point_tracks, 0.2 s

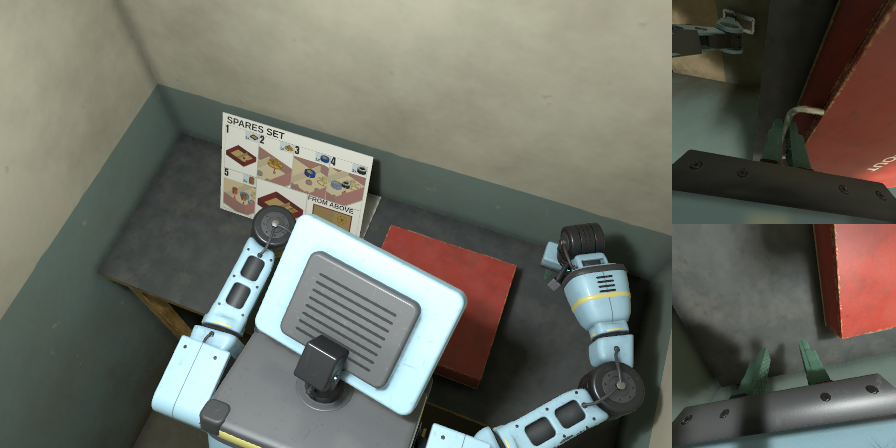R 525 130 1524, 7 46 88, -91 -33 24, 40. L 160 335 1522, 42 45 79, 36 -88 31, 7. Base. Camera 1591, -8 -46 -88
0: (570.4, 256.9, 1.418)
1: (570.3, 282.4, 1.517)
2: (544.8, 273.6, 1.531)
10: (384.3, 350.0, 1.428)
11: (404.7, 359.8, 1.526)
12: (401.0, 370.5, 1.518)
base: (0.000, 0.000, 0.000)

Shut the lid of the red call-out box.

0: (570.4, 257.0, 1.418)
1: (570.3, 282.5, 1.517)
2: (544.8, 273.6, 1.531)
10: (384.3, 350.1, 1.428)
11: (405.5, 357.4, 1.528)
12: (400.2, 372.9, 1.516)
